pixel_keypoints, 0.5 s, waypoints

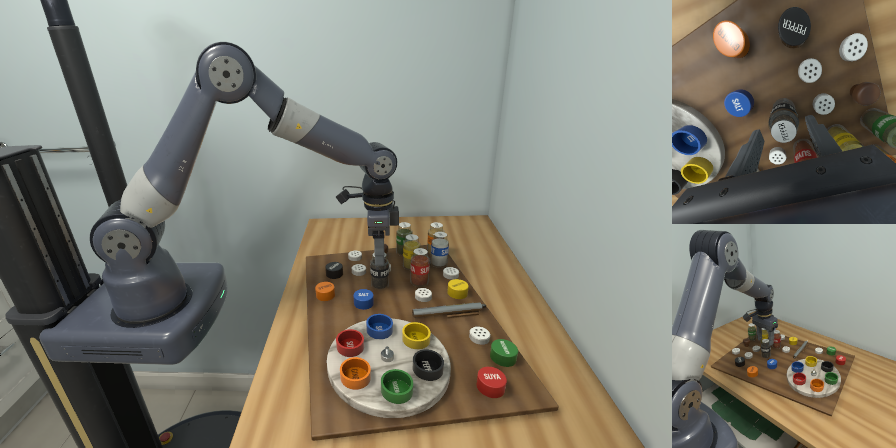R 103 68 895, 7 90 42, 10 -43 90, 59. Base. Camera 556, -6 -90 -43

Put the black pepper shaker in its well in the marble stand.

R542491516542572516542546515 B500500500
